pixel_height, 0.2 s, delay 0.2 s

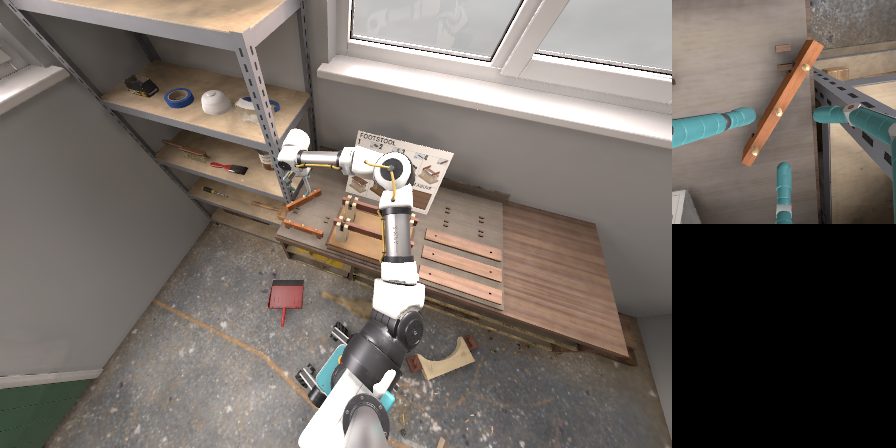R -152 822 657, -7 99 12, -55 -14 83, 62, tips 0 -37 199, 33 19 199, -32 19 199. Base. Head -50 60. Camera 949, 0 87 50, 100 -1 0

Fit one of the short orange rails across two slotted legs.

R302192095500500500499i500500500m500500500 B500500500
